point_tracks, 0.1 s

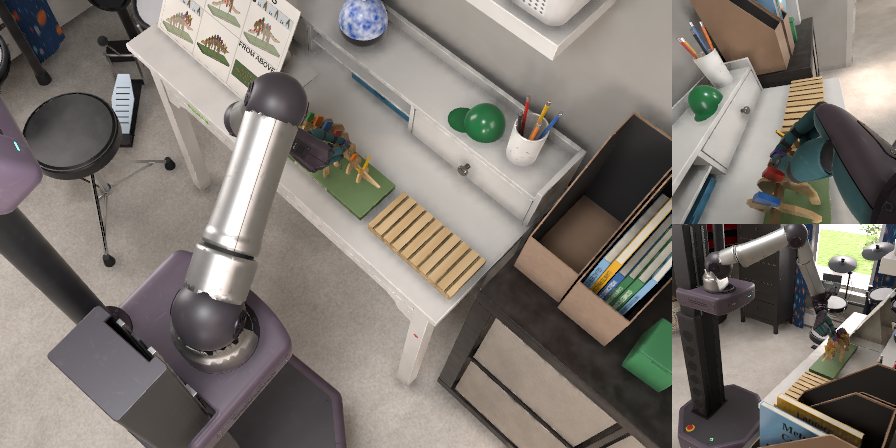R 15 -176 1592, 64 -17 75, 59 73 -34, 0, tips 15 39 124, 17 54 125, 6 45 63, -10 43 56, -22 42 51. Base. Camera 1509, -1 -44 -90
0: (305.2, 147.8, 1.501)
1: (339.0, 139.9, 1.595)
2: (344.4, 146.1, 1.588)
3: (0.015, 0.039, 0.124)
4: (0.017, 0.054, 0.125)
5: (0.006, 0.045, 0.063)
6: (-0.010, 0.043, 0.056)
7: (-0.022, 0.042, 0.051)
base: (0.000, 0.000, 0.000)

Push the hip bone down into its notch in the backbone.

0: (305.2, 149.5, 1.508)
1: (338.8, 141.4, 1.601)
2: (344.3, 147.7, 1.594)
3: (0.016, 0.049, 0.120)
4: (0.018, 0.043, 0.121)
6: (-0.011, 0.043, 0.056)
